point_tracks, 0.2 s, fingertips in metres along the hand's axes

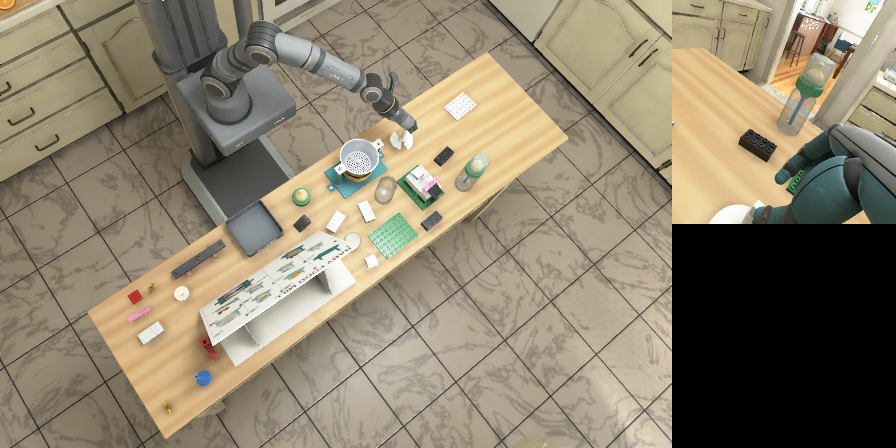R 219 -304 1579, 19 5 98, 73 66 -18, 14, tips 13 20 105, 13 58 105, 5 36 62. Base. Camera 1500, 7 -32 -95
0: (403.9, 113.8, 1.461)
1: (402.0, 120.4, 1.582)
2: (410.5, 127.3, 1.576)
3 thumb: (0.013, 0.020, 0.105)
4 index: (0.013, 0.058, 0.105)
5 middle: (0.005, 0.036, 0.062)
base: (0.000, 0.000, 0.000)

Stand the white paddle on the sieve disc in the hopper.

0: (403.7, 114.2, 1.463)
1: (401.9, 120.6, 1.584)
2: (410.4, 127.7, 1.578)
3 thumb: (0.013, 0.021, 0.104)
4 index: (0.012, 0.058, 0.105)
